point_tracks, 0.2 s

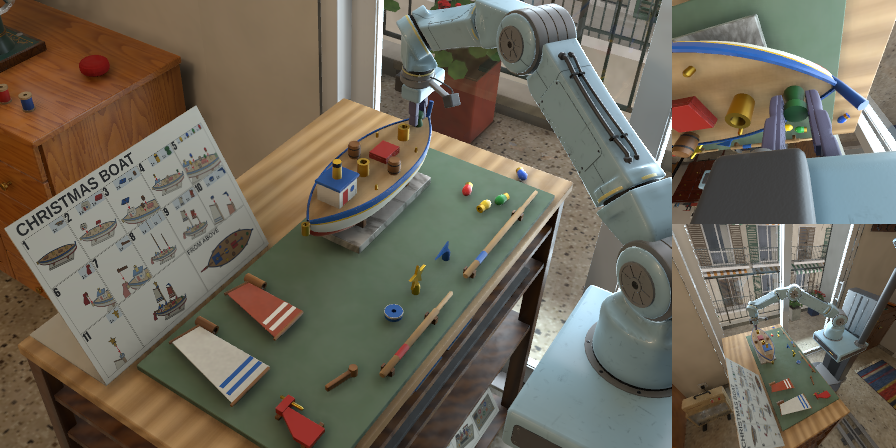R 162 -217 1671, 1 76 65, 58 -54 62, 20. Base. Camera 1054, 0 -76 -65
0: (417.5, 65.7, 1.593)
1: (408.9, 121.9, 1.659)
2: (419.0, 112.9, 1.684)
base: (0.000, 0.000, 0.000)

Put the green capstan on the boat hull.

0: (417.3, 67.2, 1.595)
1: (410.0, 122.1, 1.664)
2: (417.6, 115.3, 1.683)
